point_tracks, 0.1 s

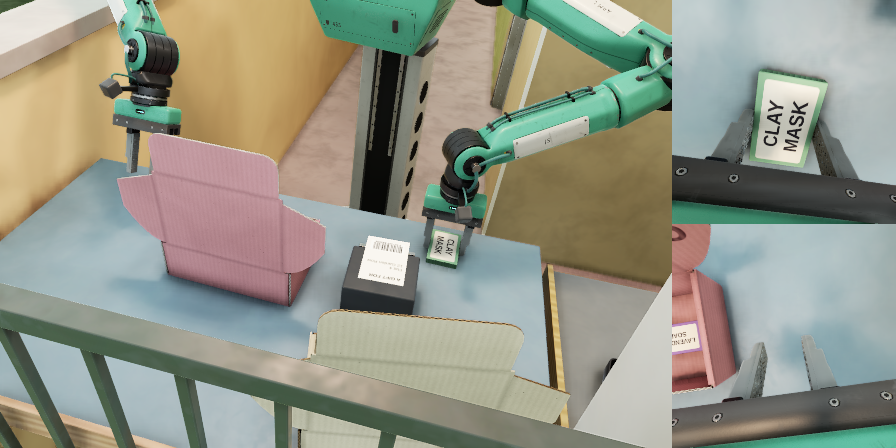R -363 -104 981, -18 95 25, -96 -23 19, 36. L 217 41 1040, -5 78 62, -96 -21 19, 59. Base. Camera 1461, 6 -78 -62
0: (147.7, 103.2, 0.951)
1: (155.4, 170.7, 0.975)
2: (129.0, 164.6, 0.986)
10: (455.8, 194.1, 0.966)
11: (424.3, 239.0, 1.048)
12: (463.9, 247.7, 1.033)
base: (0.000, 0.000, 0.000)

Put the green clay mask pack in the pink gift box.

0: (147.7, 103.2, 0.951)
1: (155.4, 170.7, 0.975)
2: (129.0, 164.7, 0.986)
10: (457.8, 185.3, 0.954)
11: (426.3, 231.5, 1.036)
12: (465.2, 239.9, 1.022)
